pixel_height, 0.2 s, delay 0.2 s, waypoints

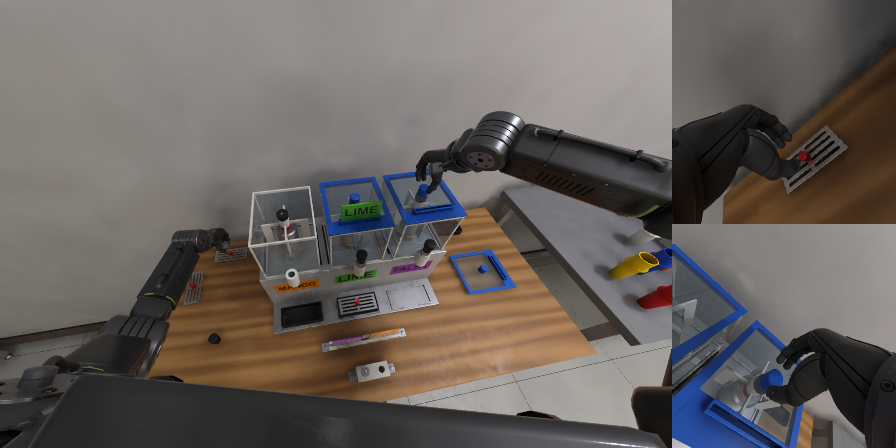R 220 380 425, 1 100 3, -18 -3 98, 32, tips 12 17 105, 20 61 106, 6 61 105, -9 35 49, -19 34 45. L -405 708 451, 0 100 -1, 13 -1 -99, 24, tips 13 -20 104, 20 -57 105, 5 -56 105, -8 -33 56, -18 -33 50. Base. Head 5 52. Camera 770, 0 79 62, 100 0 0

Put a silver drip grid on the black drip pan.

R426179400500500500499t500501500i500499499r500499505l500500502 L226247044500496500496t500498500i500502500m500501500r500500500l501500500 B500500500
